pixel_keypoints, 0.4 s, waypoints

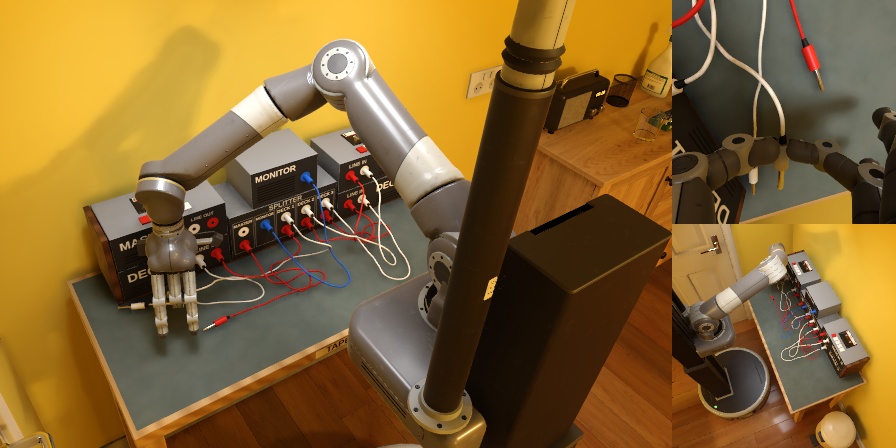R -336 152 1260, -4 80 60, 19 59 -78, 5, tips 0 -16 157, 30 97 176, 0 12 159, -30 97 176. Camera 996, 4 -78 -63

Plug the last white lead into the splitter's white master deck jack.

R369510522375570520371579524t500516490i500498501m500474482r500498501
